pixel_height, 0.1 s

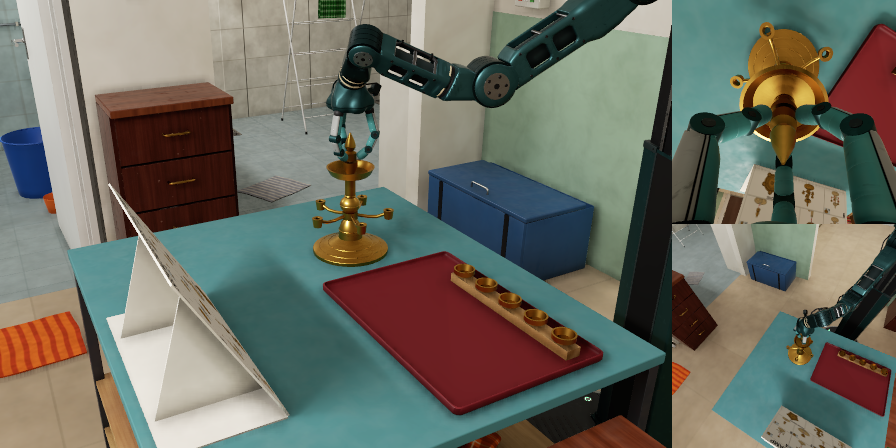R 26 446 1397, 0 100 -1, 38 0 -92, 27, tips 0 -23 152, 19 11 152, -18 11 151. Base. Camera 677, 0 40 92, 100 1 0

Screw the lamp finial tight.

R349152231500442500504t500498500i501500500m498501500
